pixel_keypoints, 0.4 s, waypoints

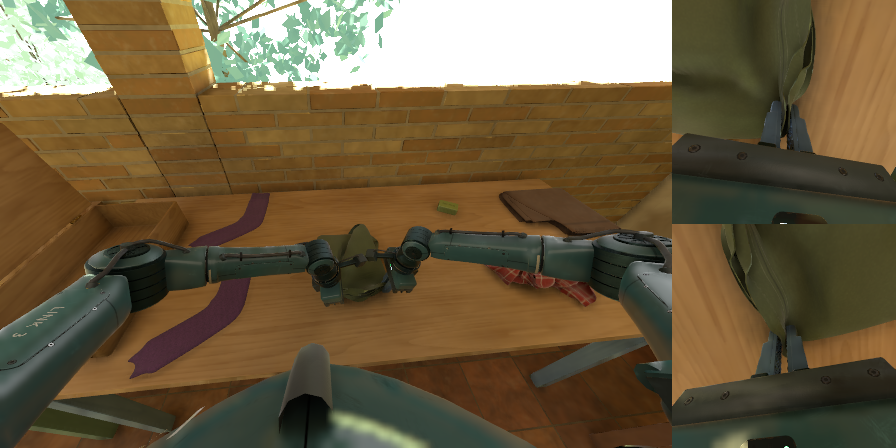R 145 181 652, -18 66 73, -11 -75 65, 9. L 10 200 631, 23 62 75, 9 75 -65, 9. Base. Head -5 42. Camera 590, 0 -74 -67

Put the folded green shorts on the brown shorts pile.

R567552481551591487549581479 L491566487502601493501591485 B500500500
